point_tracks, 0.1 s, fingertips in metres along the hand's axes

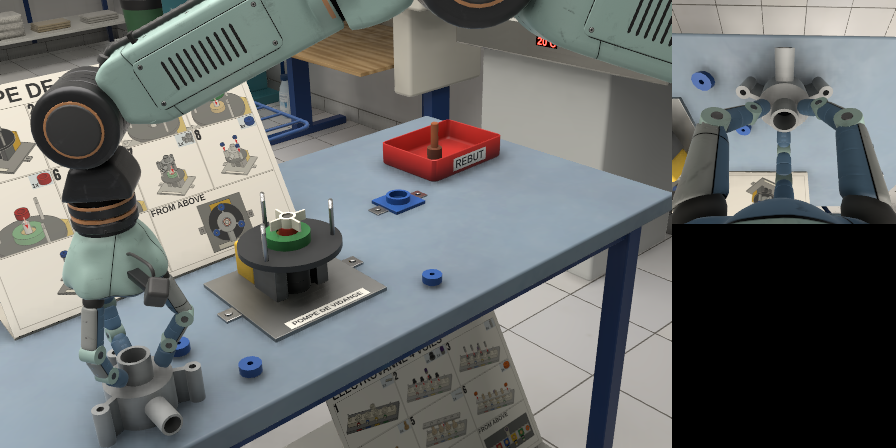R -201 133 776, 6 90 44, -99 12 -11, 36, tips 0 -26 146, 22 13 146, -23 13 147. Base. Camera 514, -5 -90 -44
0: (111.5, 250.7, 0.723)
1: (161.9, 352.9, 0.779)
2: (104.6, 360.5, 0.773)
3 thumb: (0.000, -0.026, 0.146)
4 index: (0.022, 0.013, 0.146)
5 middle: (-0.023, 0.013, 0.147)
base: (0.000, 0.000, 0.000)

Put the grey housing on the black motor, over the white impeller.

0: (111.4, 250.6, 0.723)
1: (157.5, 353.5, 0.778)
2: (109.0, 359.9, 0.773)
3 thumb: (0.000, -0.022, 0.146)
4 index: (0.018, 0.010, 0.146)
5 middle: (-0.018, 0.011, 0.147)
